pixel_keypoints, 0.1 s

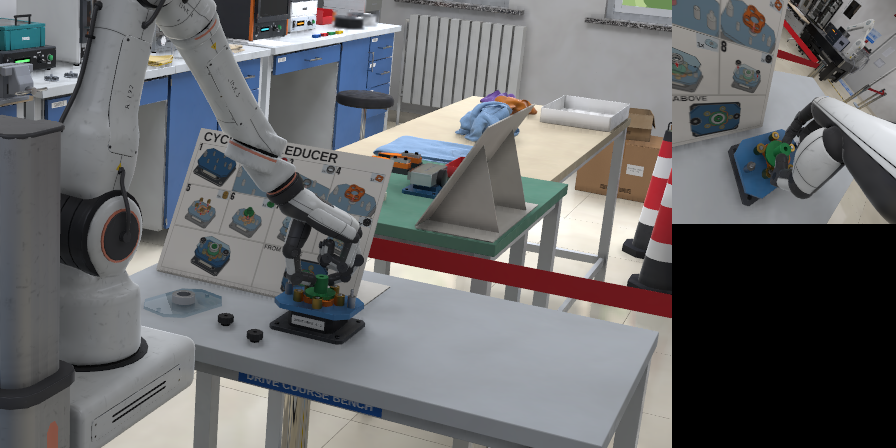R -23 111 1953, -5 96 29, 96 -3 28, 8, tips 25 44 154, 26 83 156, 9 63 89, -14 61 79, -31 59 72. Base. Camera 1565, 7 -96 -27

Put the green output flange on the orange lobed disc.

R490495500481594500492593499t500503499i499497499m500499500r500499500l501500500 B500500500
